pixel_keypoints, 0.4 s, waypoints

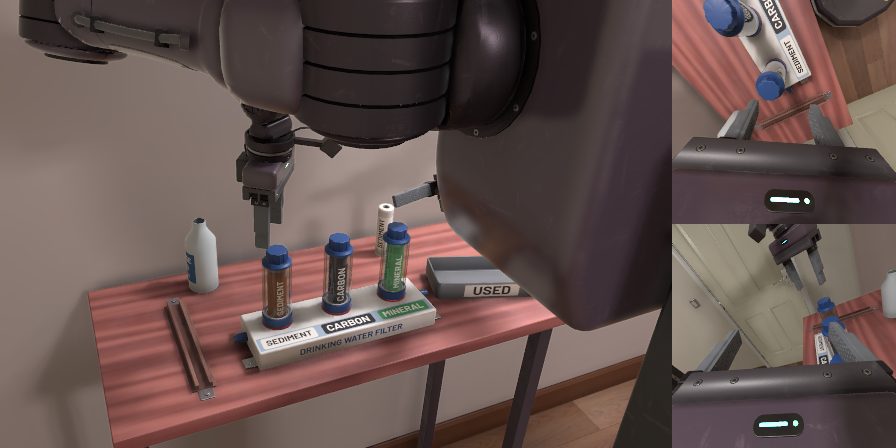R 137 -36 992, -83 30 -46, -50 -8 86, 110. L -100 5 937, -6 85 52, -18 50 -85, 62. Base. Camera 696, 4 -87 -49

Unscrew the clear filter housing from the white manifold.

R640435500612468500561462500 L442389534428512535457482522 B500500500
